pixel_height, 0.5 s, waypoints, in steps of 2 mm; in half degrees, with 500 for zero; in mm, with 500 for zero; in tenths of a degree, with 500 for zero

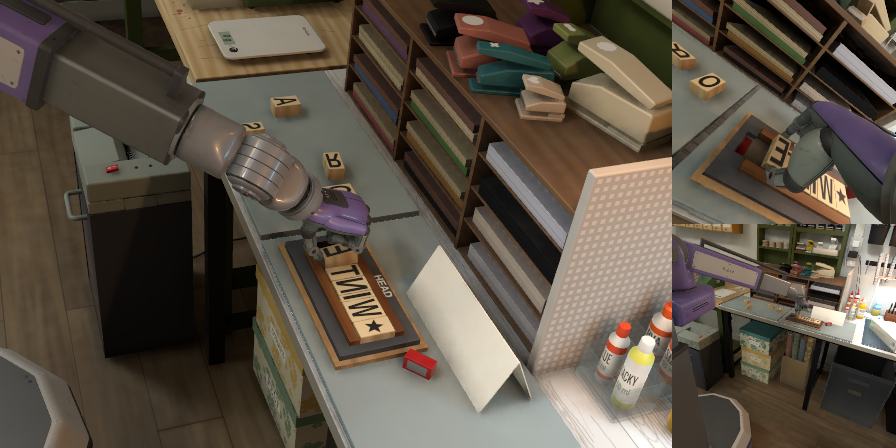R 73 803 974, 8 99 13, 94 -12 33, 24, tips 15 15 122, 15 76 123, 7 33 76, -8 29 69, -17 30 61. Base. Camera 1613, 5 61 79, 100 -8 0

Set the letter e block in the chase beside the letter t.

R339250403496500511485t500508499i501492499m500500501r500500498l501500501 B500500500
